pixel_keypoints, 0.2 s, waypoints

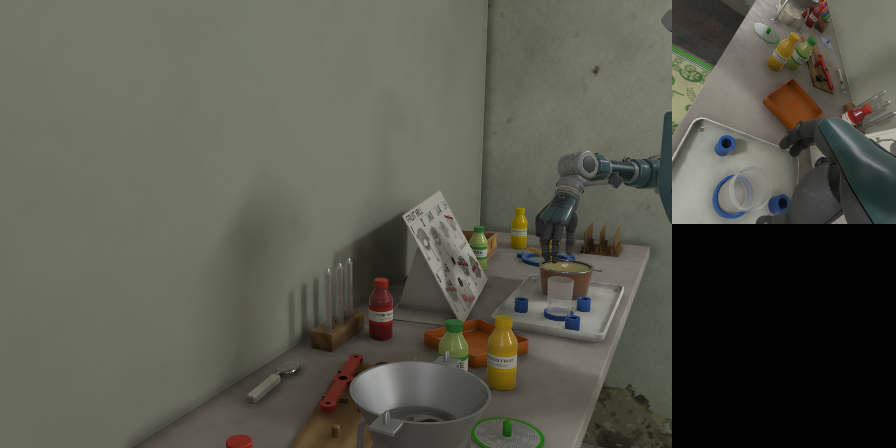R 528 69 1560, 2 98 20, -69 16 -70, 76, tips 15 1 124, 24 93 125, 6 92 125, -10 41 64, -21 39 59. Base. Camera 540, -1 -98 -20

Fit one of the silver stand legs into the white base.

R721464502728534499708544505t500500500i500500500m500500500r500500501l500500500 B500500500
